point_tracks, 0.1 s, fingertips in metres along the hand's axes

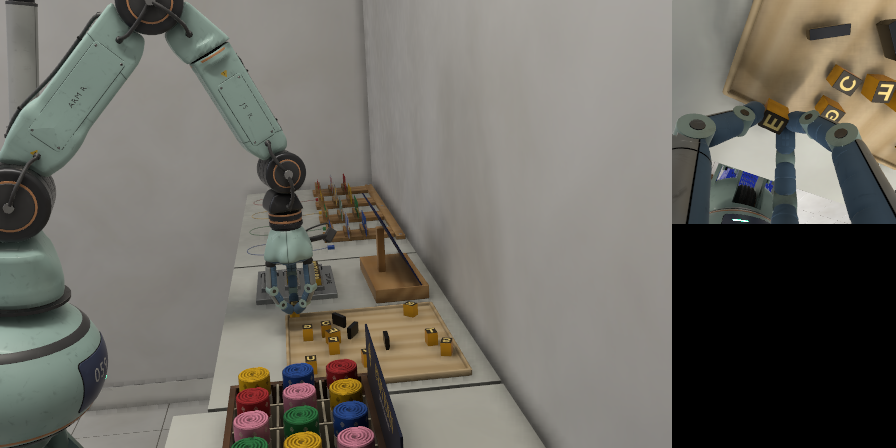R -78 148 1305, 7 96 26, 4 26 -97, 14, tips 0 -27 148, 7 6 147, -7 6 147. Base. Camera 1326, -6 -96 -25
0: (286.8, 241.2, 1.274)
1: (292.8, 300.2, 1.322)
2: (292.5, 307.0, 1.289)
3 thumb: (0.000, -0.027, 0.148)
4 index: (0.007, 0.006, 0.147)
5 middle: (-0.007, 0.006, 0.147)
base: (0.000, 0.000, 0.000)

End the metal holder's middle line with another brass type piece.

0: (286.9, 228.5, 1.313)
1: (291.4, 287.6, 1.354)
2: (293.7, 291.0, 1.335)
3 thumb: (0.000, -0.012, 0.142)
4 index: (0.005, -0.004, 0.144)
5 middle: (-0.004, -0.004, 0.143)
